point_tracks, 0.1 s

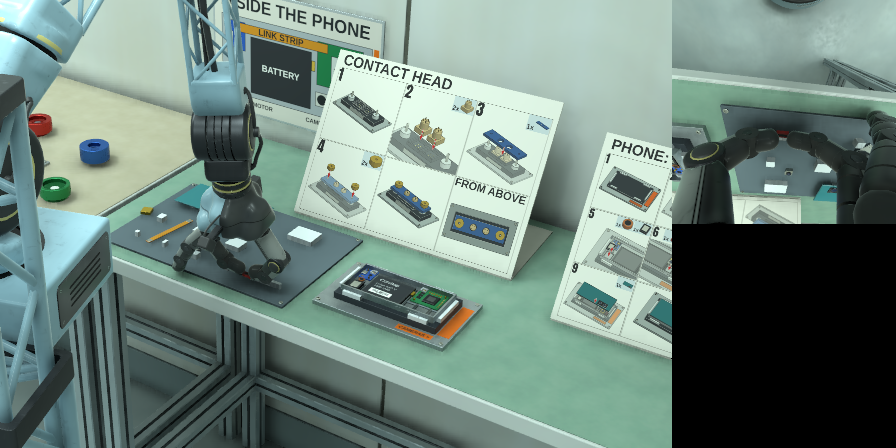R -142 78 1792, 7 76 65, -88 -26 40, 9, tips 0 -18 158, 30 111 167, 0 14 160, -30 112 167. Camera 975, 3 -87 -49
0: (236.5, 214.6, 1.714)
1: (253.6, 274.4, 1.786)
2: (238.5, 269.5, 1.798)
3: (0.000, -0.018, 0.158)
4: (0.030, 0.111, 0.167)
5: (0.000, 0.014, 0.160)
6: (-0.030, 0.112, 0.167)

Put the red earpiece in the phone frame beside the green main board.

0: (244.4, 203.1, 1.700)
1: (259.5, 263.3, 1.773)
2: (249.0, 259.7, 1.781)
3: (0.000, -0.017, 0.157)
5: (0.000, 0.011, 0.158)
6: (-0.030, 0.112, 0.166)
